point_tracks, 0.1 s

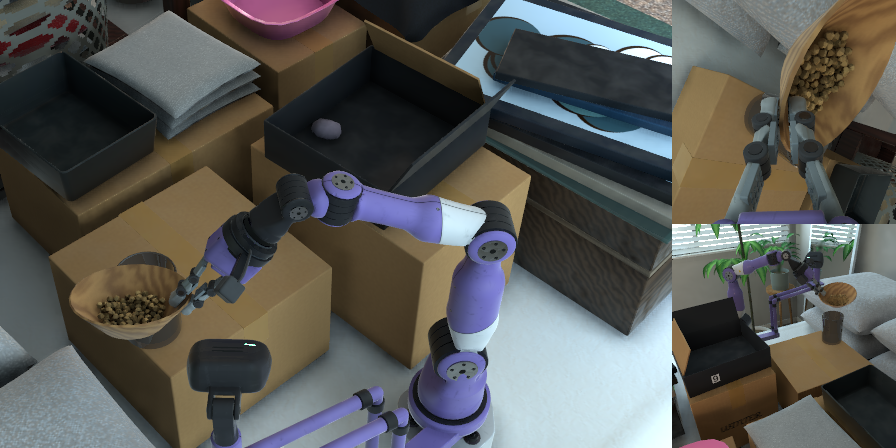R -187 94 1325, -67 59 44, -74 -58 -35, 5. Camera 1383, 3 -70 -72
0: (245.2, 241.7, 1.272)
1: (191.9, 304.1, 1.330)
2: (175.7, 292.8, 1.321)

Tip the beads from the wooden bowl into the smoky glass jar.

0: (245.5, 241.6, 1.272)
1: (190.3, 302.8, 1.329)
2: (177.4, 293.7, 1.322)
